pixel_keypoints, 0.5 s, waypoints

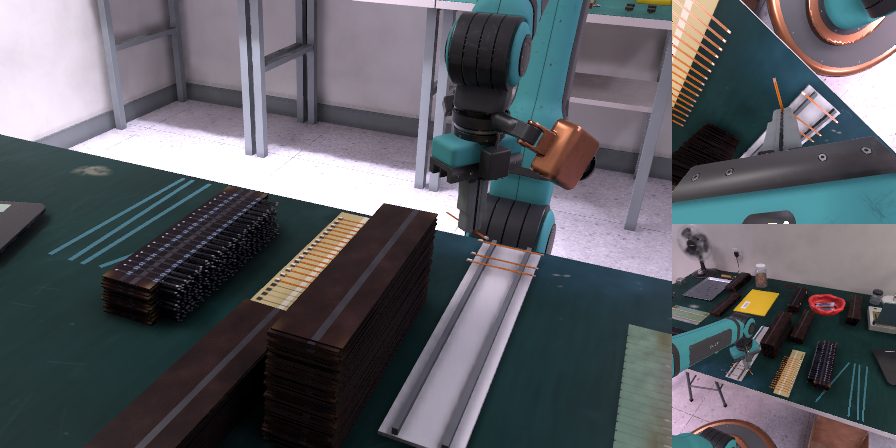R 177 -4 893, 0 89 46, 88 -21 42, 2. Camera 470, 1 -88 -47

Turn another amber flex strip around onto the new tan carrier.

R557349485546476497557482476
